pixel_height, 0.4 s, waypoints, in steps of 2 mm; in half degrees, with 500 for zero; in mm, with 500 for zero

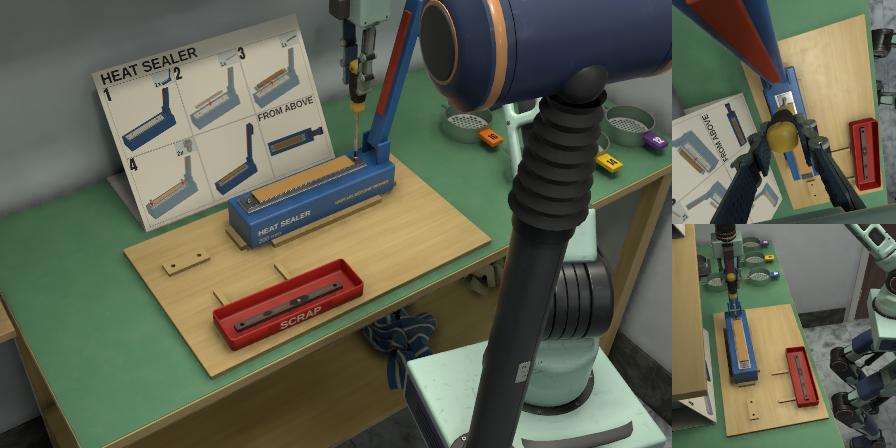R 52 785 1269, 0 100 -1, 54 -1 -84, 31. Camera 1806, 1 66 75, 100 -2 0

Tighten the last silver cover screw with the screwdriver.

R356074512501565499469
